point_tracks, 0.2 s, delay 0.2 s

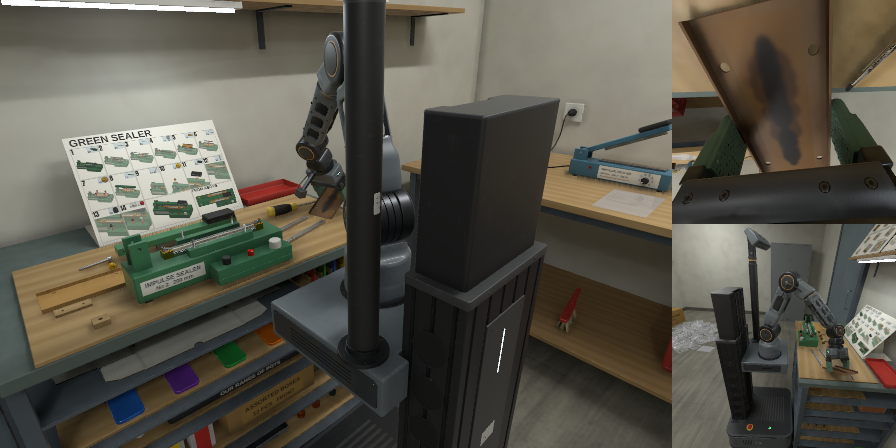R -7 -96 1247, 30 63 71, -82 -21 53, 81. Base. Camera 467, -2 -92 -39
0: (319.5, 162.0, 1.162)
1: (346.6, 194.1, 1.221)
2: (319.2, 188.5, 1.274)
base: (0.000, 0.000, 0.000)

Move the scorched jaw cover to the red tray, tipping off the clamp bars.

0: (319.5, 157.8, 1.158)
1: (344.6, 190.3, 1.220)
2: (320.3, 184.9, 1.268)
